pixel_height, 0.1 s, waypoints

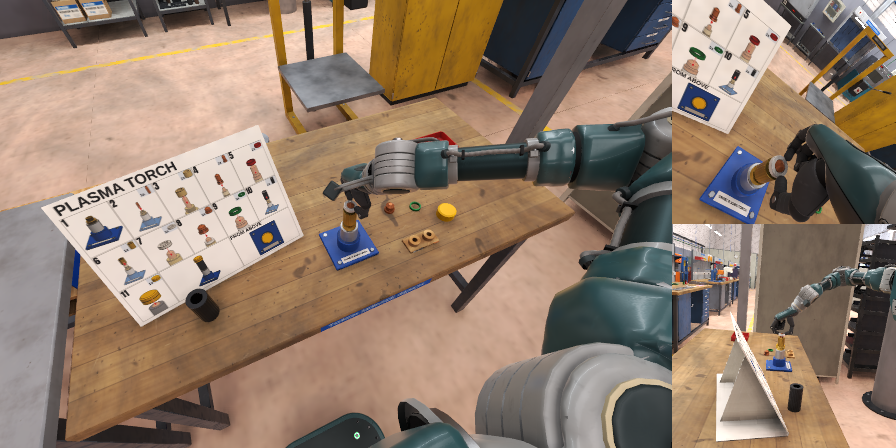R 39 507 436, 1 100 0, -40 0 92, 13, tips 17 27 107, 17 65 108, 6 44 68, -10 41 61, -22 40 55. Base. Head -24 53. Camera 659, 0 80 60, 100 0 0

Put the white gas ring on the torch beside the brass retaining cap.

R353206149500500500497t501503498i502495498m500500499r500500500l500500500 B501500500 E502497
